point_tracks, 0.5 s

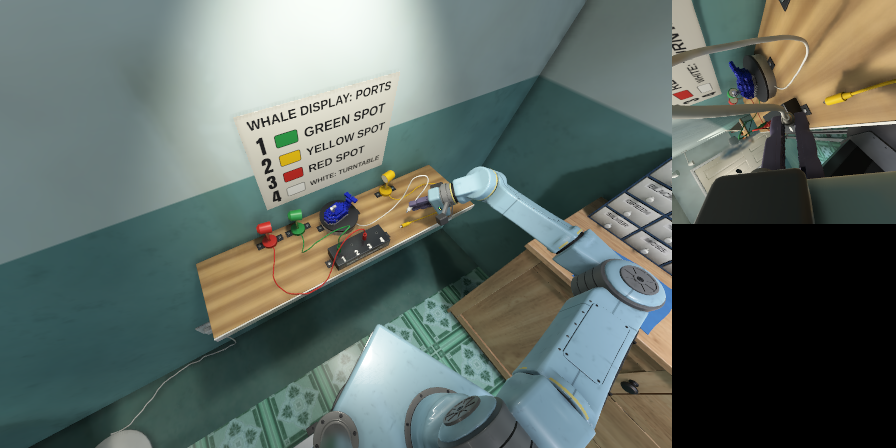R 243 -60 762, -78 23 59, 62 46 64, 11. Base. Head 33 55. Camera 691, 0 -57 -82
0: (453.6, 192.2, 0.691)
1: (410.7, 201.1, 0.752)
2: (414.8, 206.2, 0.772)
base: (0.000, 0.000, 0.000)
head: (0.568, 0.961)

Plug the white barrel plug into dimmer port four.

0: (449.2, 202.8, 0.672)
1: (406.7, 210.0, 0.742)
2: (409.6, 210.9, 0.757)
head: (0.566, 0.960)
